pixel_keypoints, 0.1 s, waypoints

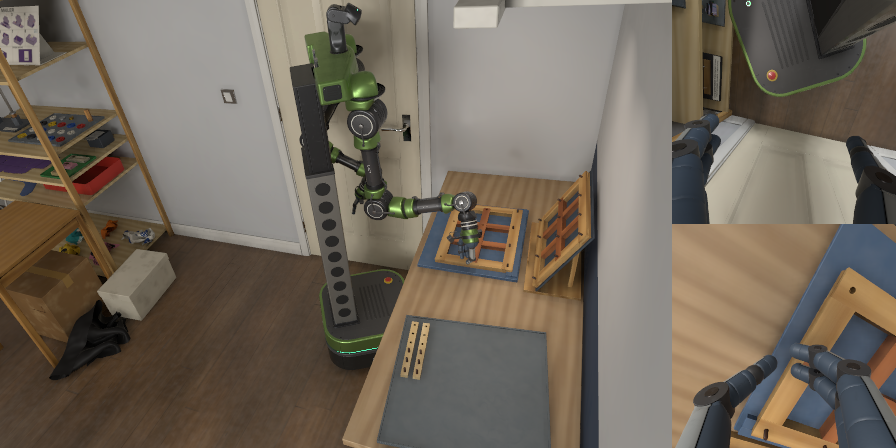R 505 131 1941, 7 75 65, -20 -63 75, 13, tips 0 -16 146, 12 15 147, -12 14 146. L 161 -63 2578, 20 79 58, -94 0 33, 126, tips 0 75 145, 12 -74 147, -12 -74 147. Base. Camera 2205, -13 -79 -60

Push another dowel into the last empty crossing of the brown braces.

R623537468622576469619568469t500500500i500501500m500500500 L526452500 B500501500
